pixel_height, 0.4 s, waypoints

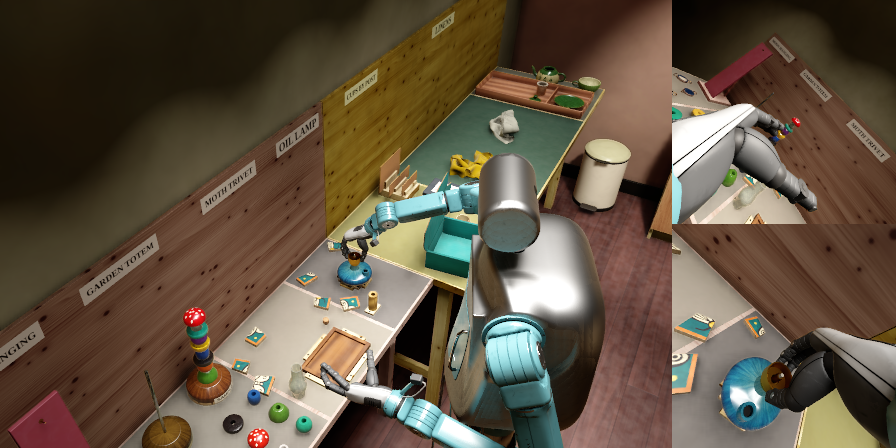R 44 1356 1567, 0 100 -2, -87 1 50, 35, tips 14 21 124, 24 72 125, 5 71 125. L 11 1162 960, -36 -7 93, 93 0 36, 96, tips 15 12 123, 21 -106 124, 4 -106 125. Base. Camera 1458, -1 61 79, 100 1 0

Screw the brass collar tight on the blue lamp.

R354256099500589500485t506542483i497476493m500478492 L346360296 B500500500
